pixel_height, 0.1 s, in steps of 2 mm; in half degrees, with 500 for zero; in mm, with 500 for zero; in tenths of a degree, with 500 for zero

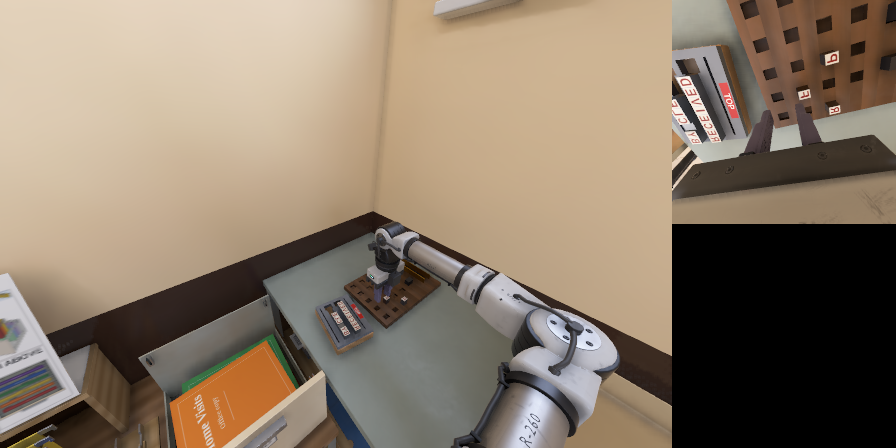R 148 546 509, 0 100 1, 82 -1 57, 32. Base. Camera 1424, 0 49 87, 100 0 0

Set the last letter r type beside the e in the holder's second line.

R394292436500496500500 B500500500
